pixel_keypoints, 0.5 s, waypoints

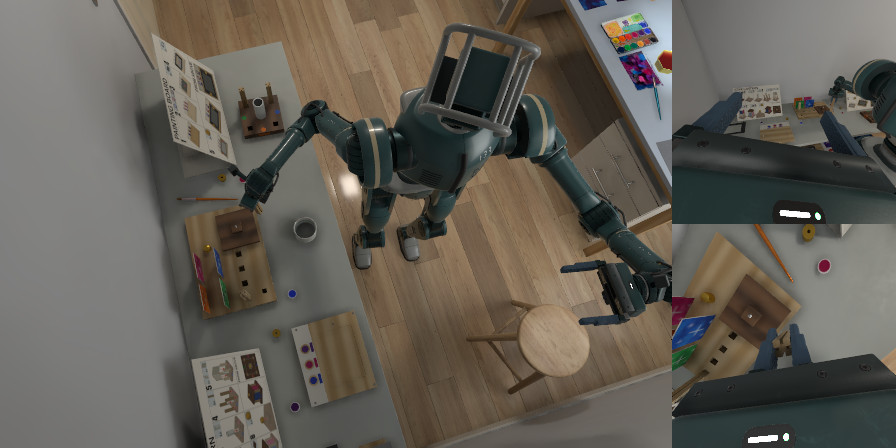R -275 -78 1494, -30 20 93, 38 -87 31, 17. L 522 153 1009, -100 10 1, -8 -85 52, 110. Base. Camera 1571, 3 -30 -95

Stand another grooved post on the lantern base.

R427367537423381541428376535 L793595500 B500500500
